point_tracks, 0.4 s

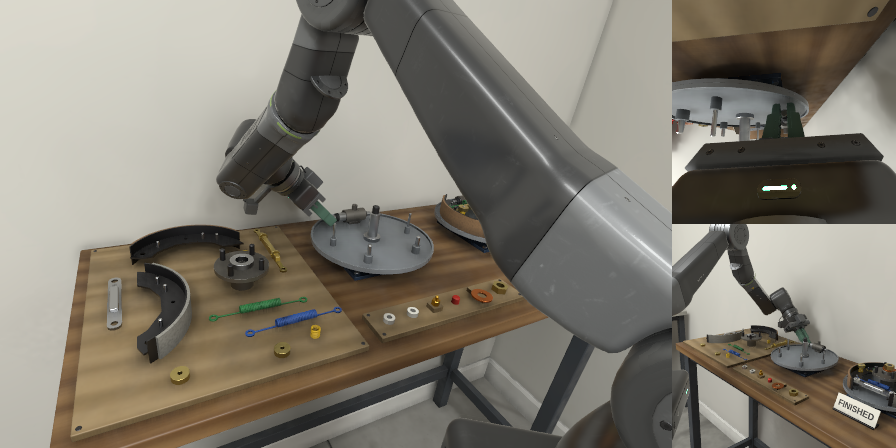R -17 -13 816, 57 55 62, -45 -42 79, 8. Base. Camera 386, 9 -90 -43
0: (290.4, 182.0, 0.742)
1: (329.8, 219.6, 0.804)
2: (324.0, 214.1, 0.827)
base: (0.000, 0.000, 0.000)

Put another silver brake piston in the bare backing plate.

0: (296.9, 181.9, 0.748)
1: (334.8, 218.4, 0.814)
2: (330.6, 214.5, 0.830)
